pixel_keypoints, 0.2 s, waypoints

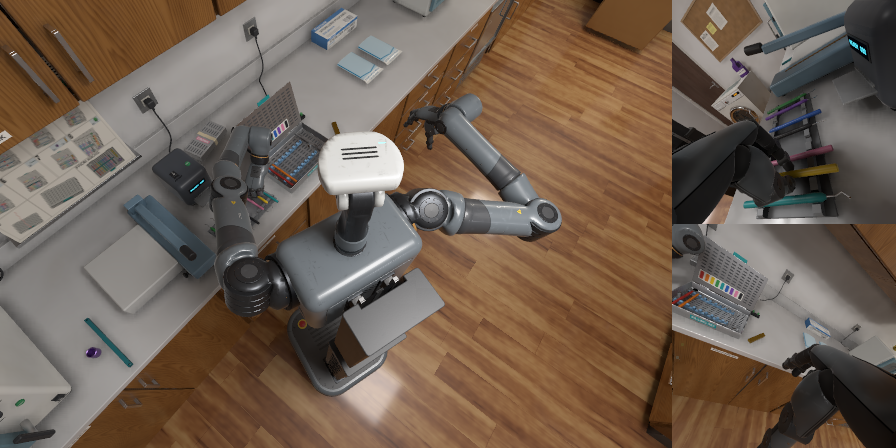R 285 -308 1139, -4 44 90, -52 -78 36, 96, tips 17 -13 122, 29 106 123, 6 107 125, -18 107 121. L -306 -116 1255, -7 47 88, 19 -86 48, 0, tips 16 -35 123, 24 -55 125, 6 -44 67, -13 -41 59. Base. Camera 1121, 4 -44 -90

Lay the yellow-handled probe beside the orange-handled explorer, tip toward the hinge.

R592326500 L414418485421444487418450488t502493498i499508497m500500498r500500499
